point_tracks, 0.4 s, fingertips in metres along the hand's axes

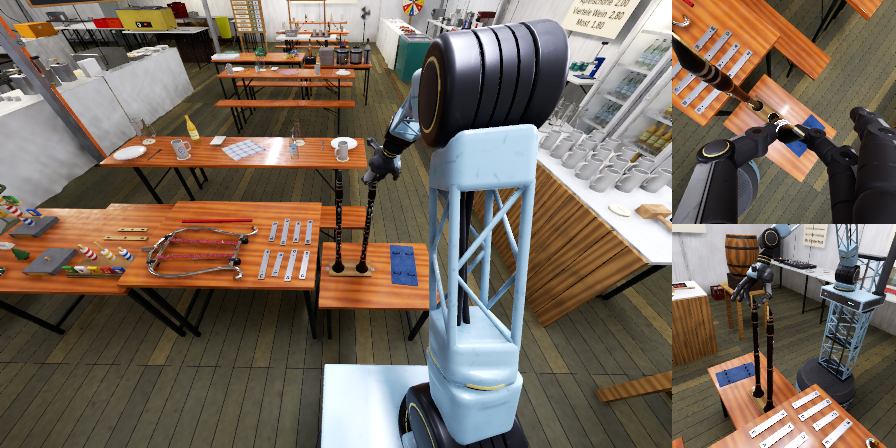R 156 -177 964, -15 38 91, 82 -46 32, 15, tips 0 -19 173, 30 95 176, 0 19 177, -30 94 177. Base. Camera 1207, 0 -70 -71
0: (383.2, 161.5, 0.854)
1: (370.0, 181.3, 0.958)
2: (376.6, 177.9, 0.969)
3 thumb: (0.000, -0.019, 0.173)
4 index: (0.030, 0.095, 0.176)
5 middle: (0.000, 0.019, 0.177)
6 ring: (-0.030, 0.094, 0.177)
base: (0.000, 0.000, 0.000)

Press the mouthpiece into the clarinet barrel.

0: (382.1, 166.2, 0.870)
1: (370.7, 184.7, 0.976)
2: (374.5, 182.7, 0.983)
3 thumb: (0.000, 0.018, 0.151)
4 index: (0.030, 0.095, 0.177)
5 middle: (0.000, -0.039, 0.134)
